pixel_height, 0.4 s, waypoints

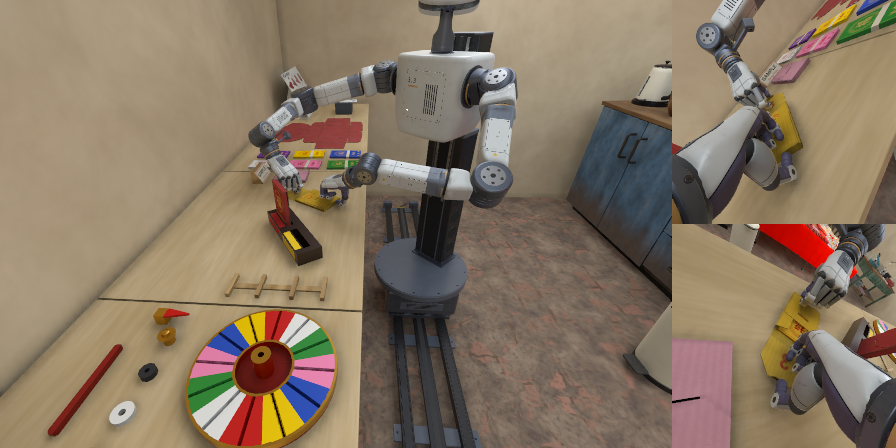R -187 523 1046, -4 100 3, 79 5 -62, 19, tips 16 24 106, 16 72 109, 6 43 74, -10 41 66, -21 39 60. L -30 520 949, -20 97 15, 76 25 -60, 11, tips 18 -28 106, 18 -64 107, 7 -44 75, -9 -40 66, -21 -39 59. Base. Camera 525, -2 54 84, 100 4 0

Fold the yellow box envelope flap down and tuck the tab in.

R287190002488500483498t501500500i501498499m500500500l500500500 L331203000499500499505t500500500i497490506m500500500r500500500l500500500 B500500500
